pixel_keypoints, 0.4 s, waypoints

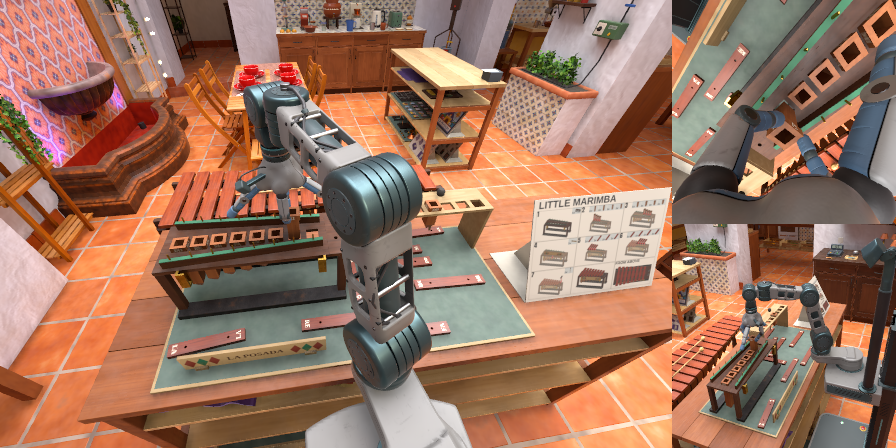R -120 -23 676, 0 73 68, -14 -67 73, 33, tips 0 -12 157, 126 0 136, 0 40 158, -126 0 136. Base. Head -8 43. Camera 724, 0 -73 -68

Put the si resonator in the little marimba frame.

R446452556452517559452501541t500506497i500500500m500489497r500500500 B500500500
